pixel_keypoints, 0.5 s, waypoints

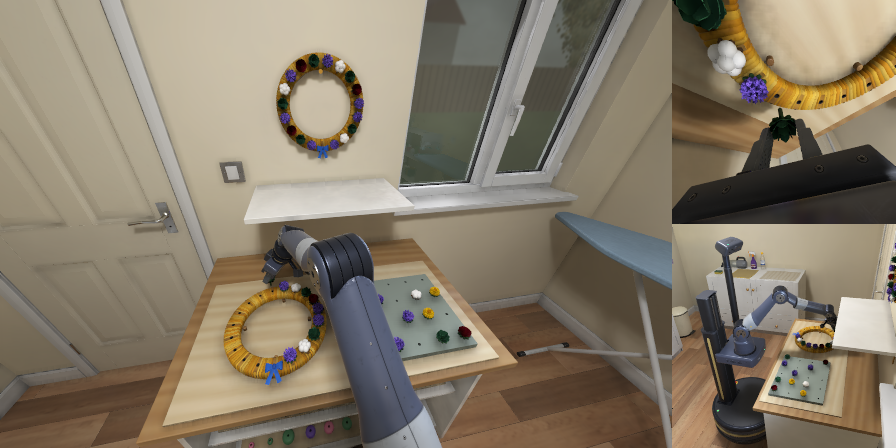R -242 191 818, -47 67 58, -34 47 -82, 35. Base. Head -10 30. Camera 691, 0 -87 -50

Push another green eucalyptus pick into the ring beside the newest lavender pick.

R445550502436575485432581520 B500500500
